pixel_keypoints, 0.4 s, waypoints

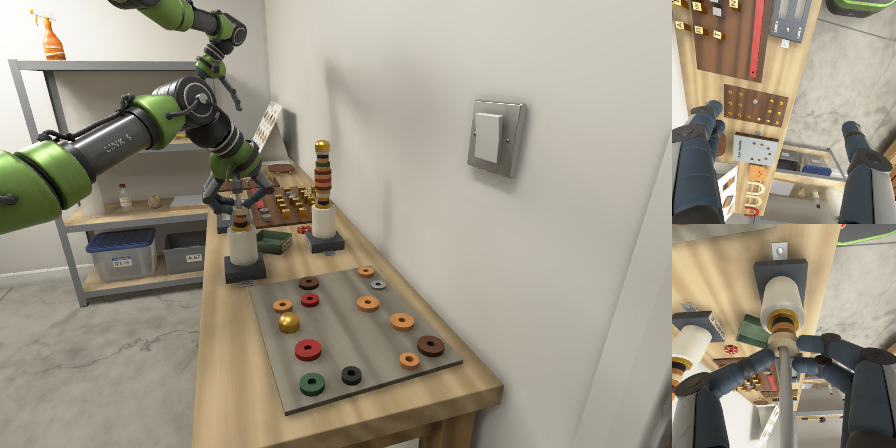R -193 -31 751, -12 71 69, -95 12 -30, 18, tips 0 -18 129, 12 20 131, -12 15 129. L -386 -375 1205, 0 93 36, -92 15 -37, 126, tips 0 75 145, 12 -74 147, -12 -74 147. Base. Camera 383, 0 -93 -36

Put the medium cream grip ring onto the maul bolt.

R399408504410480501397482507t500503498i500494498m500500500 L375264500355325500402323500 B500501500
